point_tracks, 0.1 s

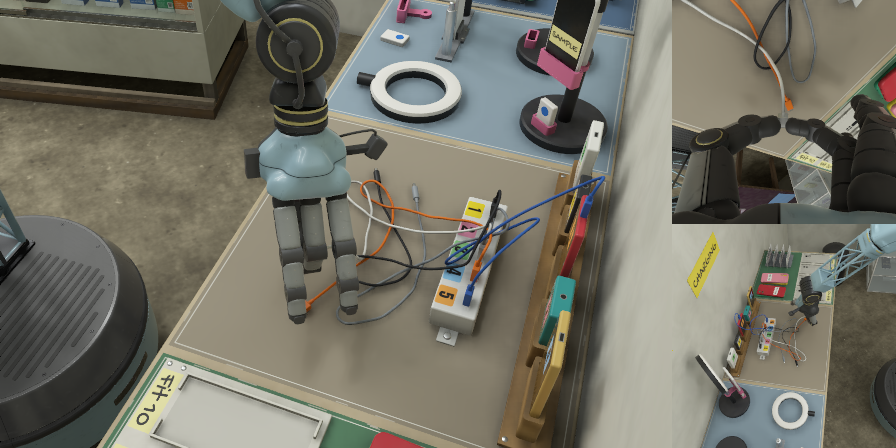R -40 40 843, -1 85 53, 27 51 -82, 5, tips 0 -16 159, 30 96 176, 0 12 160, -30 96 176. Camera 721, -1 -68 -73
0: (301.0, 169.0, 0.780)
1: (300.4, 249.4, 0.853)
2: (305.0, 260.5, 0.833)
3: (0.000, -0.016, 0.159)
4: (0.030, 0.096, 0.176)
5: (0.000, 0.012, 0.160)
6: (-0.030, 0.096, 0.176)

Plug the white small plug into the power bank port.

0: (314.2, 147.8, 0.776)
1: (327.8, 230.6, 0.847)
2: (330.9, 238.8, 0.830)
3: (0.000, 0.006, 0.143)
5: (0.000, -0.020, 0.135)
